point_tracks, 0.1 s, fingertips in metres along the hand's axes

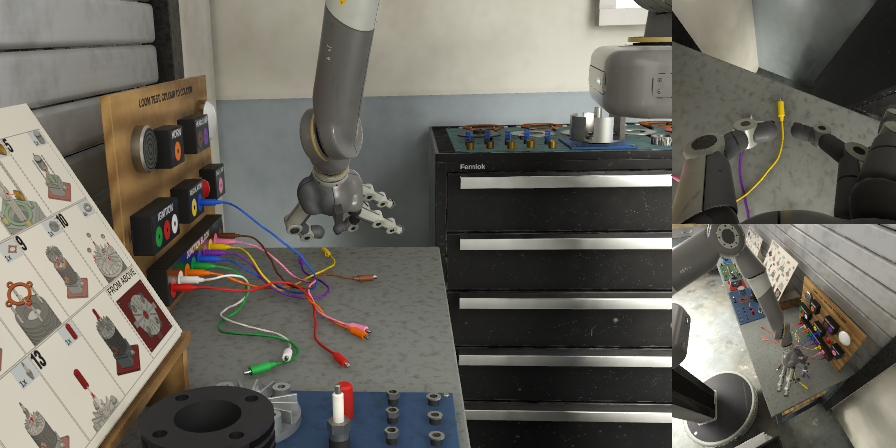R -13 16 1406, -2 57 82, 97 -19 16, 16, tips 0 -21 158, 30 124 157, 0 19 160, -30 125 157. Base. Camera 411, -3 -97 -24
0: (328.9, 192.7, 1.307)
1: (318.2, 233.4, 1.403)
2: (337.2, 229.7, 1.408)
3 thumb: (0.000, -0.021, 0.158)
4 index: (0.030, 0.124, 0.157)
5 middle: (0.000, 0.019, 0.160)
6 ring: (-0.030, 0.125, 0.157)
base: (0.000, 0.000, 0.000)

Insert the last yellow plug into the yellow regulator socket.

0: (328.5, 192.5, 1.306)
1: (318.0, 233.2, 1.402)
2: (337.0, 229.5, 1.408)
